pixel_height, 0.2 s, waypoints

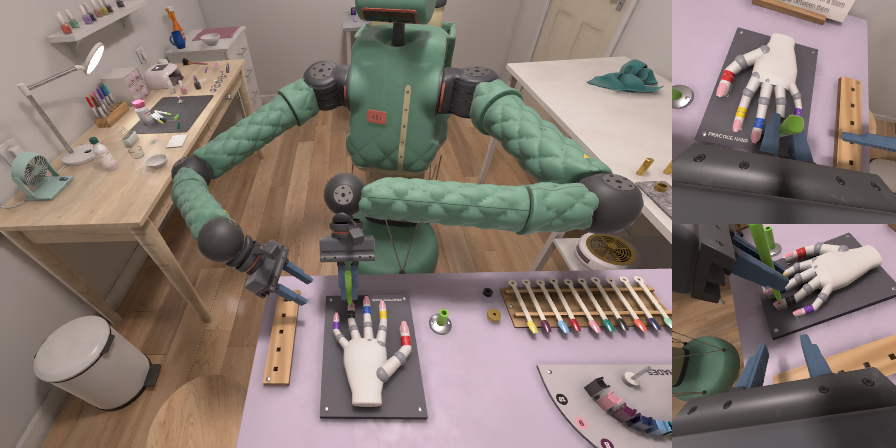R -114 603 403, 69 71 -12, -16 0 -99, 45. L -13 586 377, -1 78 -63, -100 0 2, 12. Base. Camera 675, -5 71 71, 100 7 0

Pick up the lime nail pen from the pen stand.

L349293089500500500488 B500500500
